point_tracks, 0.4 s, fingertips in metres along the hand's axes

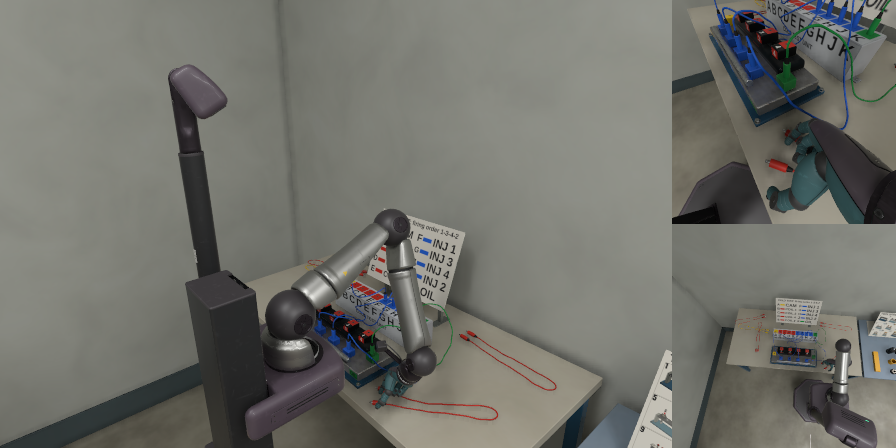R 128 508 1214, -50 85 18, 22 -8 97, 45, tips 13 6 121, 15 88 122, 6 44 74, -10 40 66, -22 39 60. Base. Camera 903, -4 -95 -32
0: (400.4, 364.6, 1.192)
1: (377.2, 402.2, 1.182)
2: (379.9, 391.4, 1.246)
3 thumb: (0.013, 0.006, 0.121)
4 index: (0.015, 0.088, 0.122)
5 middle: (0.006, 0.044, 0.074)
6 ring: (-0.010, 0.040, 0.066)
7 little: (-0.022, 0.039, 0.060)
base: (0.000, 0.000, 0.000)

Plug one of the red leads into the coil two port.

0: (400.5, 364.4, 1.193)
1: (377.8, 400.2, 1.193)
2: (379.6, 392.8, 1.236)
3 thumb: (0.016, 0.020, 0.106)
4 index: (0.017, 0.071, 0.108)
7 little: (-0.021, 0.039, 0.060)
